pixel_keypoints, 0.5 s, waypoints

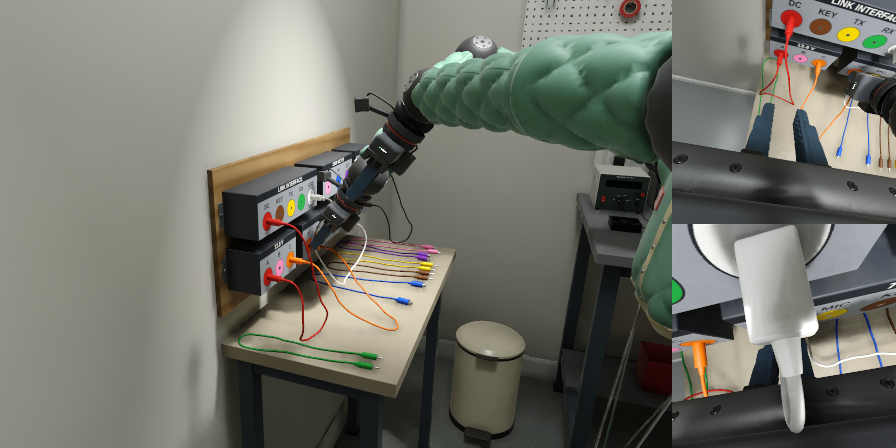R -44 43 1152, -54 71 45, 36 -28 89, 12. L 36 -59 880, -55 70 45, 37 -28 89, 23. Base. Camera 1321, 1 -95 -30

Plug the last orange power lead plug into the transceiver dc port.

R509471500477531494484521506 L559372500522446501515454501 B500500500
